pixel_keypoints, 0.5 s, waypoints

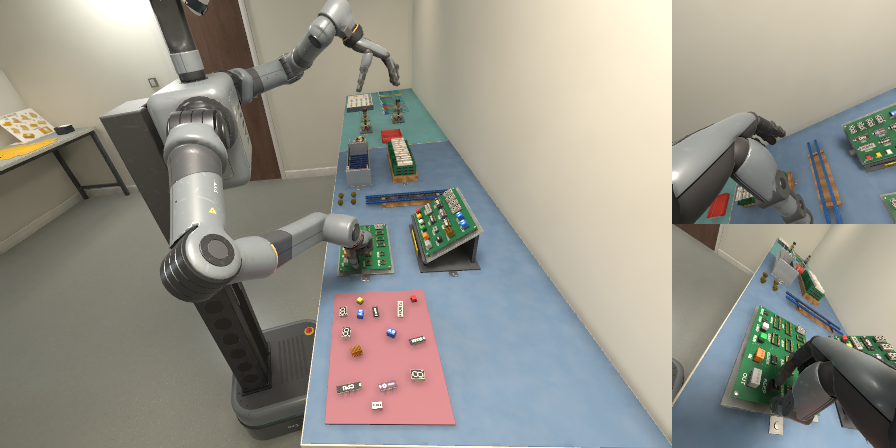R 67 107 925, 14 81 58, 38 -58 72, 6, tips 17 28 124, 25 58 122, 6 44 75, -13 40 66. L 128 -431 943, 13 82 55, -97 23 -11, 96, tips 17 13 122, 29 -106 123, 6 -107 125, -18 -107 121. Base. Camera 1509, -12 -82 -56

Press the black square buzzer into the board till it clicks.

R517506496518560490522549497t500498500i502517504m500500499r500500500 L539224498523296499559286499 B500500500
